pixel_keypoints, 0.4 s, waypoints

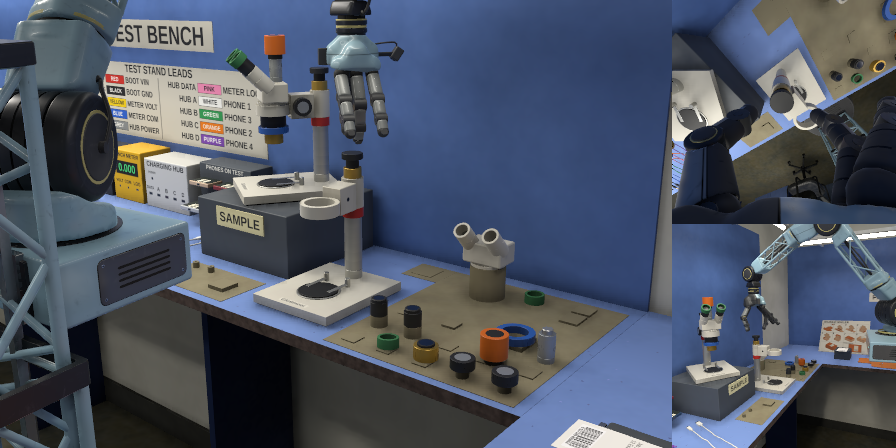R 32 -189 1561, 2 97 26, 19 25 -95, 73, tips 0 -48 178, 30 120 161, 0 47 181, -30 121 161. Base. Camera 599, -2 -96 -29

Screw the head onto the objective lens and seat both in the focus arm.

R515260500506345523526364475t500455497i500470517m500542498r500471517 B500500500
